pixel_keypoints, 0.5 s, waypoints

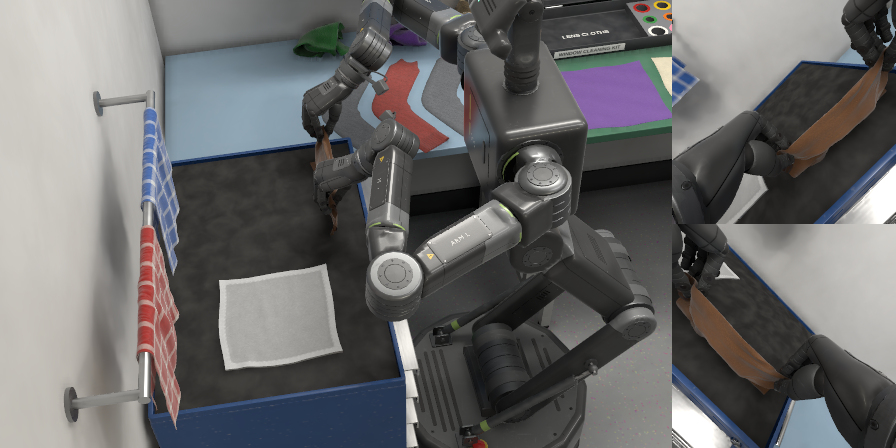R -34 -192 1925, -8 74 67, -92 20 -33, 0, tips 13 36 126, 17 48 125, 3 47 125, -12 47 122, -27 49 109. L -11 -49 1788, -11 67 73, 99 16 -1, 0, tips 16 -39 125, 26 -50 126, 4 -47 126, -13 -47 122, -27 -49 110. Base. Camera 2286, -6 -69 -72

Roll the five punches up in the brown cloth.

R482311507480377506471380506t505531487i502487494m501494497r500501500l500500500 L492410506491474505479471505t502475489i494514494m501506497r500500500l500500500 B500500500
